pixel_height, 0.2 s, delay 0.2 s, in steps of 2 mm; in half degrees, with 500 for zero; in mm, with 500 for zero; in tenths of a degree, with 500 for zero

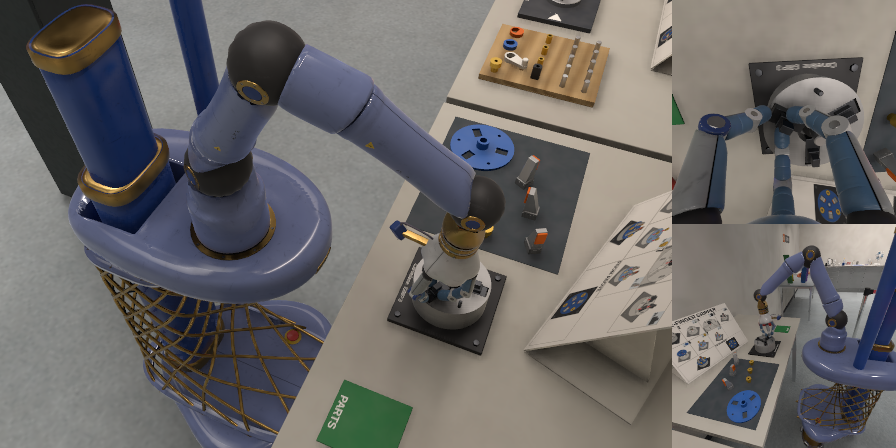R 153 885 559, -10 99 10, 83 3 56, 19, tips 0 -25 146, 14 4 147, -13 5 146. Base. Camera 1817, -1 78 62, 100 2 0

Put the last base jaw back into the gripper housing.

R434287465486499497485t500500500i486498494m514498493 B500500500
